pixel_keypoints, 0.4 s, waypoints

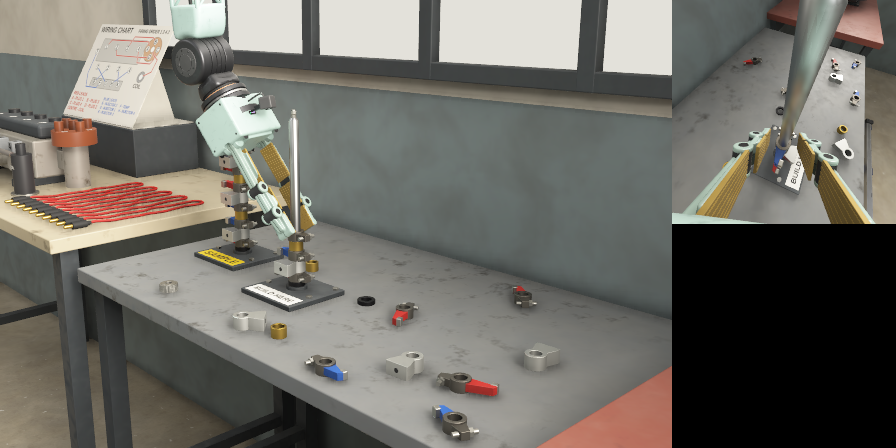R -78 -6 1475, 49 87 -9, -54 22 -81, 54. Camera 1227, -1 -97 -26

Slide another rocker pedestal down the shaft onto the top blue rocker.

R415272478462354482431363473
